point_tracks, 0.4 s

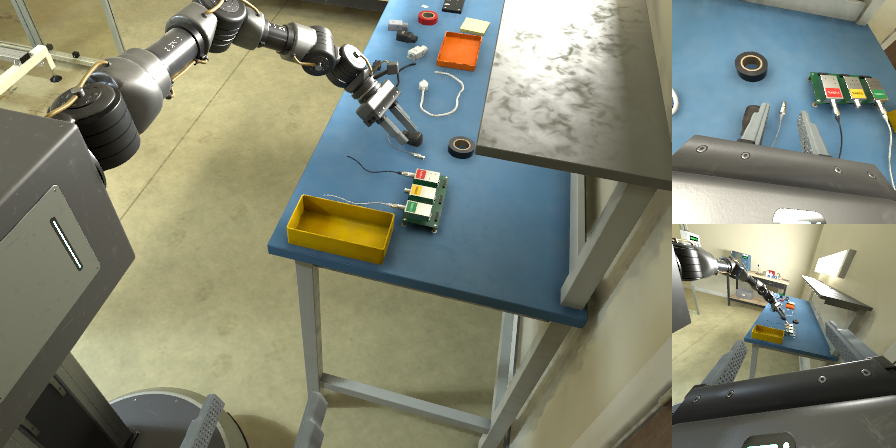R -72 177 516, 23 -68 70, 88 -16 -45, 110. L 164 -211 1255, 69 70 19, -50 65 -58, 40. Camera 1654, 0 -67 -75
0: (210.9, 545.1, 0.433)
1: (207.6, 408.2, 0.545)
2: (319.2, 407.9, 0.487)
10: (370.4, 94.1, 1.232)
11: (400.0, 139.5, 1.237)
12: (410.9, 125.3, 1.272)

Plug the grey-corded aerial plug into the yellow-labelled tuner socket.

0: (210.5, 545.4, 0.432)
1: (207.3, 408.4, 0.545)
2: (318.9, 408.1, 0.487)
10: (371.4, 112.1, 1.235)
11: (407.6, 149.9, 1.256)
12: (411.2, 139.8, 1.280)
